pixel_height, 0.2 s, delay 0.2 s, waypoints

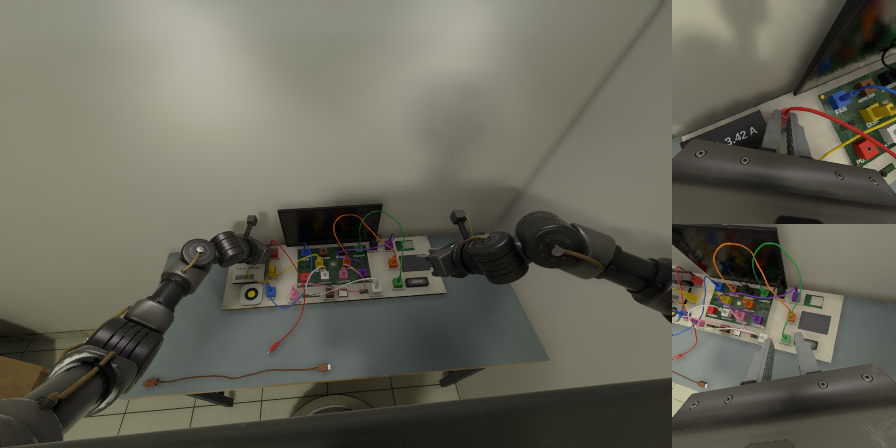R 231 593 364, -29 81 51, 87 0 49, 29. L -218 765 498, 30 79 53, 86 1 -51, 10. Base. Head -5 52. Camera 827, 0 79 62, 100 0 0

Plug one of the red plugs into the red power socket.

R427254235500500500500 L270250046497500501490 B500500500 E503499
